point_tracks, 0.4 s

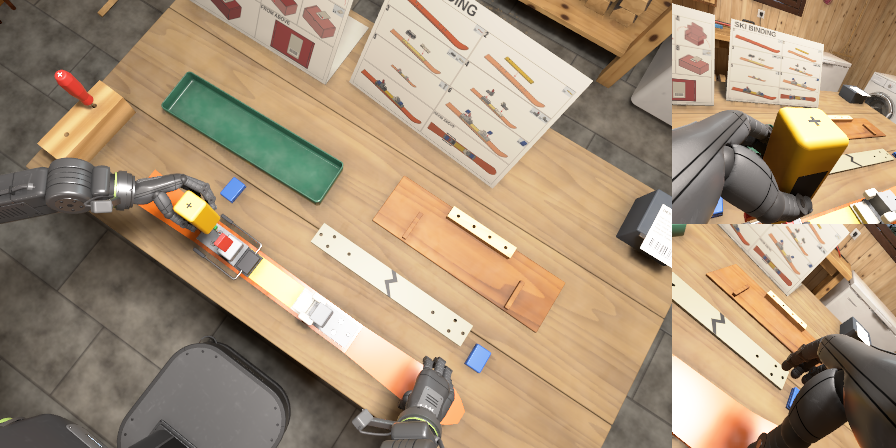R 139 276 780, -2 23 97, 58 -79 20, 74, tips 13 -4 105, 18 83 105, 3 83 106, -11 83 102, -23 81 89. L -238 -17 792, 62 65 44, -62 75 -22, 37, tips 13 -14 105, 18 -63 105, 3 -63 106, -11 -63 102, -24 -58 92. Base. Camera 972, 2 -23 -97
0: (430.6, 391.3, 0.663)
1: (399.9, 405.7, 0.771)
2: (429.5, 359.0, 0.789)
3: (0.013, -0.004, 0.105)
4: (0.018, 0.083, 0.105)
5: (0.003, 0.083, 0.106)
6: (-0.011, 0.083, 0.102)
7: (-0.023, 0.081, 0.089)
10: (144.9, 165.7, 0.740)
11: (188.8, 225.7, 0.785)
12: (211.0, 201.8, 0.798)
13: (0.013, -0.014, 0.105)
14: (0.018, -0.063, 0.105)
15: (0.003, -0.063, 0.106)
16: (-0.011, -0.063, 0.102)
17: (-0.024, -0.058, 0.092)
base: (0.000, 0.000, 0.000)

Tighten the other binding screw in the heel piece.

0: (430.8, 390.8, 0.664)
1: (400.0, 405.3, 0.771)
2: (429.6, 358.6, 0.790)
7: (-0.023, 0.083, 0.088)
10: (147.4, 167.7, 0.749)
11: (193.3, 223.8, 0.797)
12: (209.4, 206.4, 0.806)
13: (0.014, -0.041, 0.098)
14: (0.017, -0.049, 0.102)
15: (0.004, -0.053, 0.103)
16: (-0.010, -0.059, 0.101)
17: (-0.023, -0.058, 0.092)
